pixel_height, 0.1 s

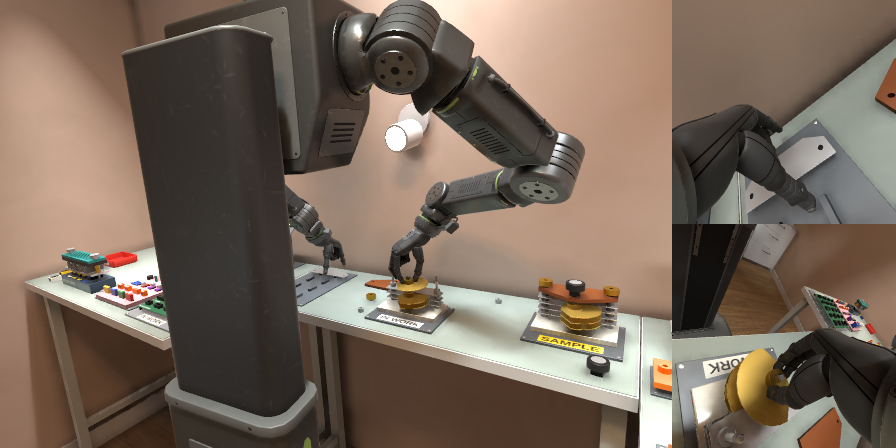R 145 332 911, 0 100 0, -100 0 -2, 18, tips 13 22 105, 20 53 106, 5 53 105, -9 36 47, -18 35 43. L -32 389 1220, 7 100 -5, -60 0 -80, 59, tips 13 11 103, 13 -86 105, 5 -37 63, -8 -33 55, -18 -33 50. Base. Camera 425, -2 20 98, 100 8 0

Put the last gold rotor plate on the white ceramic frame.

R407284075500500500485t502515496i498489497m500495498r500499500l500500500 L334266036500500500501t500500500i500497499m500500500r500500500l500500500 B500500500
